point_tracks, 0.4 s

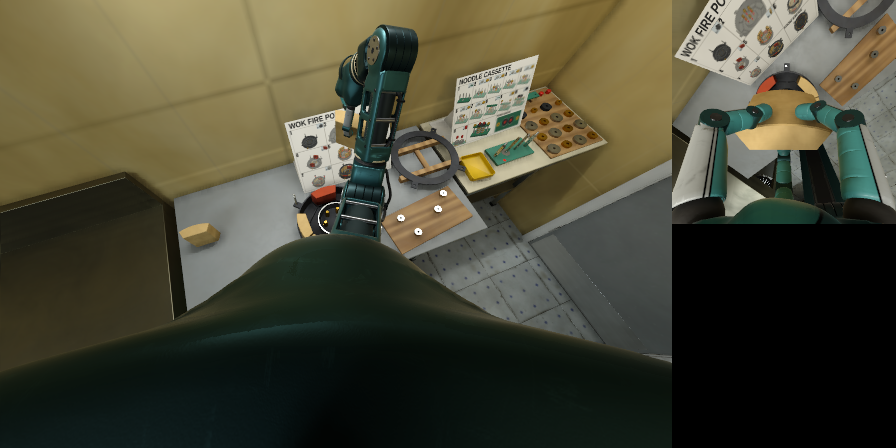R 50 -271 620, 2 25 97, 60 77 -21, 41, tips 0 -25 150, 21 12 149, -32 19 152. Base. Camera 912, 0 -41 -91
0: (357.9, 80.6, 0.504)
1: (347.3, 110.9, 0.627)
2: (361.7, 126.7, 0.614)
3: (0.000, -0.025, 0.150)
4: (0.021, 0.012, 0.149)
5: (-0.032, 0.019, 0.152)
base: (0.000, 0.000, 0.000)

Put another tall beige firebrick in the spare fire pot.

0: (357.0, 92.6, 0.528)
1: (348.6, 121.4, 0.648)
2: (359.0, 133.0, 0.639)
3: (-0.002, -0.012, 0.144)
4: (-0.003, 0.015, 0.141)
5: (0.008, -0.006, 0.124)
